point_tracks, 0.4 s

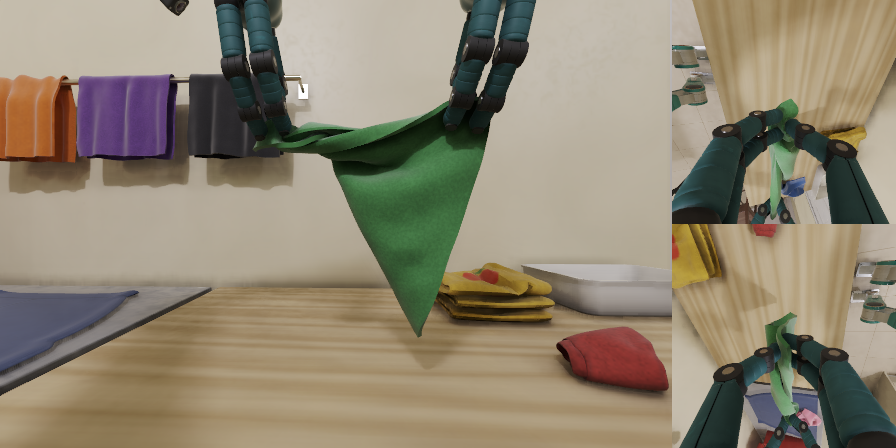R 116 -100 257, -13 96 26, -12 25 -96, 0, tips 0 -8 146, 12 4 147, -12 4 147. L -61 -100 277, 14 96 24, 7 -25 97, 0, tips 0 9 146, 12 -9 147, -12 -7 146. Base. Head 6 0. Camera 956, 0 -100 0
0: (503.1, -51.6, 0.226)
1: (461.8, 111.9, 0.267)
2: (468.9, 109.0, 0.248)
3: (0.000, -0.008, 0.146)
4: (0.012, 0.004, 0.147)
5: (-0.012, 0.004, 0.147)
10: (245.1, -26.1, 0.249)
11: (274.2, 120.5, 0.287)
12: (268.3, 118.3, 0.267)
13: (0.000, 0.009, 0.146)
14: (0.012, -0.009, 0.147)
15: (-0.012, -0.007, 0.146)
base: (0.000, 0.000, 0.000)
head: (0.098, 0.000)

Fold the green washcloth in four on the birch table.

0: (504.6, -50.8, 0.226)
1: (462.9, 112.3, 0.268)
2: (469.9, 109.5, 0.249)
3: (0.000, 0.010, 0.137)
4: (0.012, -0.010, 0.140)
5: (-0.012, -0.009, 0.140)
10: (245.0, -25.0, 0.249)
11: (286.8, 126.2, 0.346)
12: (242.9, 110.5, 0.209)
13: (0.000, 0.071, 0.147)
14: (0.012, -0.073, 0.147)
15: (-0.012, -0.068, 0.148)
